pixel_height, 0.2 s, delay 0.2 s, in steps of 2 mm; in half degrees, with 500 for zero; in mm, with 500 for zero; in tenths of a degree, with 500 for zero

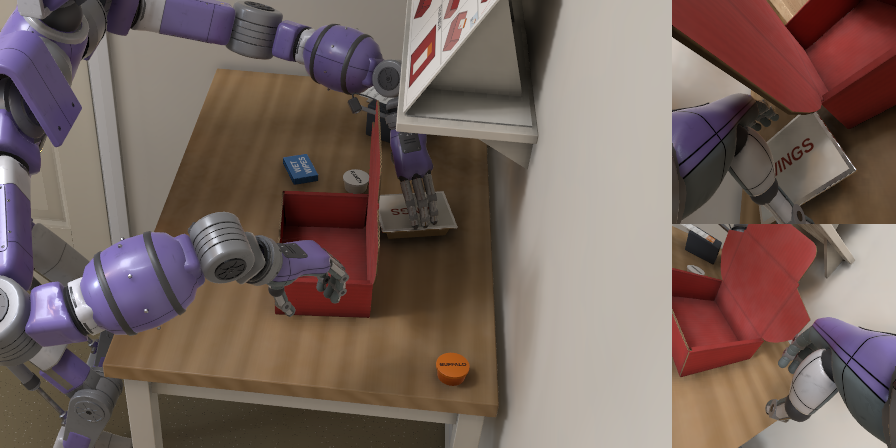R 0 960 1025, 17 98 12, 80 -21 56, 45, tips 15 17 124, 21 76 125, 4 77 125, -13 78 122. L 181 1062 1398, 18 98 3, -16 0 99, 96, tips 15 24 116, 21 -118 117, 4 -119 118, -13 -119 115. Base. Camera 1892, 3 63 78, 100 -4 0

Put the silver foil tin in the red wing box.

R306296466500500500499t500500500i499500500m500500500 L407214400500500501500t500500500i500499500m500499499r500500500 B500500500
